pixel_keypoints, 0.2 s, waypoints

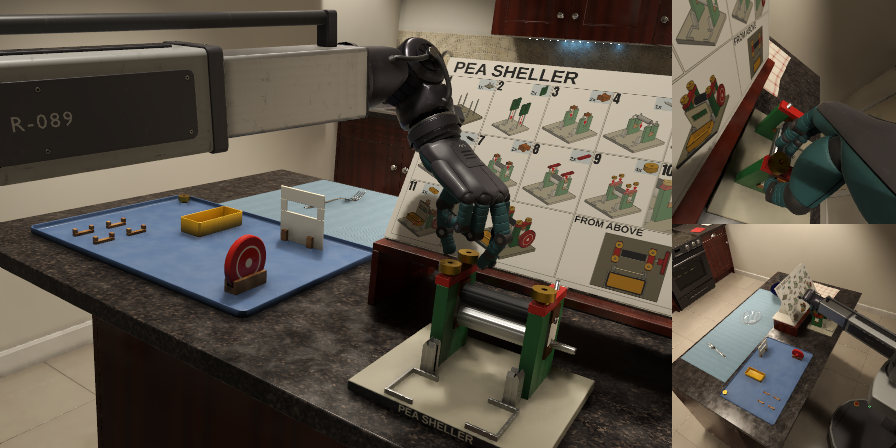R 163 32 757, -8 95 30, 69 27 -67, 38, tips 14 21 122, 24 74 123, 7 74 123, -8 31 76, -18 31 69. Base. Camera 381, 7 -95 -29

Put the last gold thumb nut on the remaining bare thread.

R645393500610526502653548498t501500500m500500500r500501502l500500501
